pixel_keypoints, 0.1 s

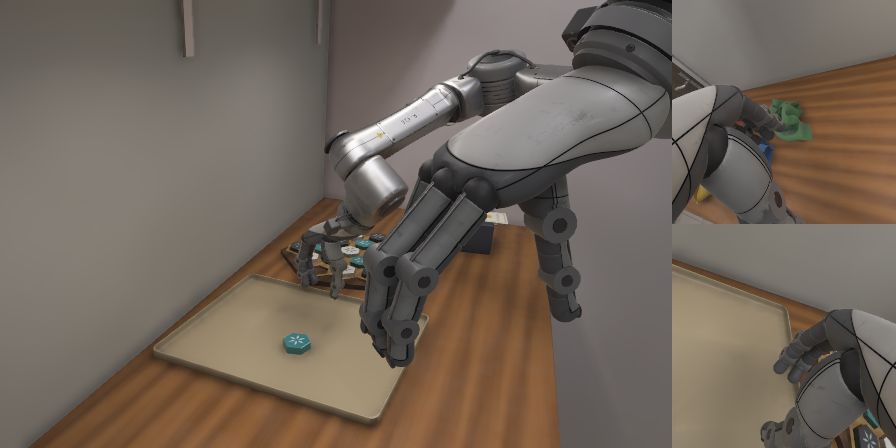R -27 109 982, -4 93 36, -65 -30 70, 49, tips 13 18 134, 26 84 136, 6 83 135, -10 43 71. L 85 51 333, -4 93 36, 95 -8 31, 104, tips 9 10 133, 25 -112 135, 6 -113 135, -11 -113 131. Base. Camera 514, 4 -93 -36

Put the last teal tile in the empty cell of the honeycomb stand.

R477510457490619456461595459t500500500i500500500m500500500r500500500 L667327499720606500544645500 B500500500
